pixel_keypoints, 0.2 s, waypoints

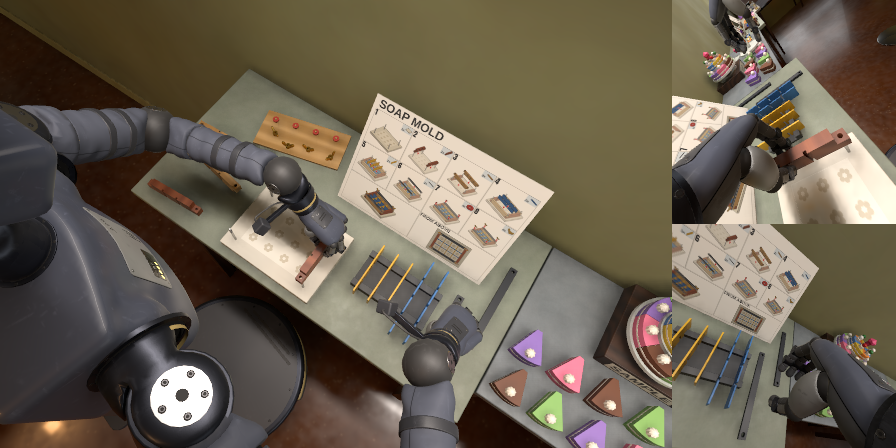R 199 201 842, -1 38 93, 75 -61 25, 36, tips 15 21 125, 21 73 125, 4 72 125, -12 73 122, -27 75 109. L -27 51 989, -3 40 91, -84 -50 19, 13, tips 15 -30 124, 25 -57 126, 7 -58 125, -10 -43 56, -22 -42 51. Base. Camera 1054, 1 -38 -93

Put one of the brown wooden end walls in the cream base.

R618638500593668501611641499t500500500i500500500m500500500r500500500l500500500 L488502506483530504491537506t504479493i497512495m499509496r500501500l500500500 B499500500
